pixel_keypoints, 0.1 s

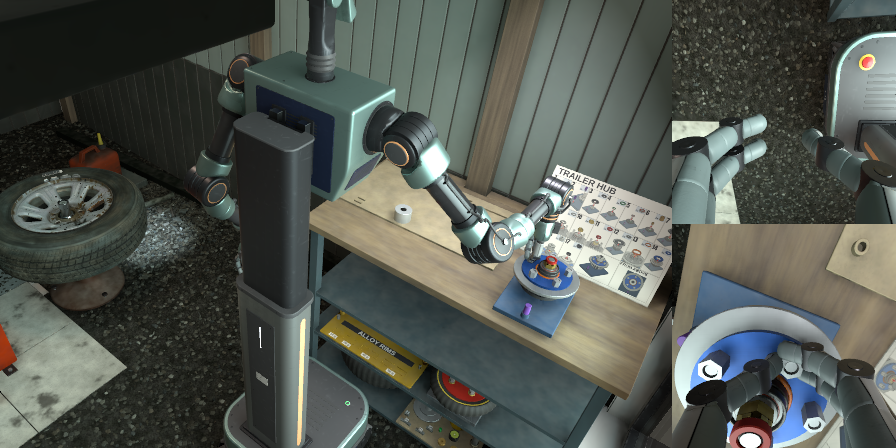R 577 97 1630, -6 78 62, 20 -60 78, 0, tips 0 -8 144, 12 3 144, -12 17 148. L -314 176 1964, -16 74 66, 72 54 -43, 30, tips 0 24 145, 12 -23 147, -12 -23 147. Base. Camera 2028, 6 -78 -62

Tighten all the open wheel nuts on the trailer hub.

R706498498694548500694544496t500501499i500500500m500499499 L413537500417579499406565501t500500500i500500500m500500500 B500500500
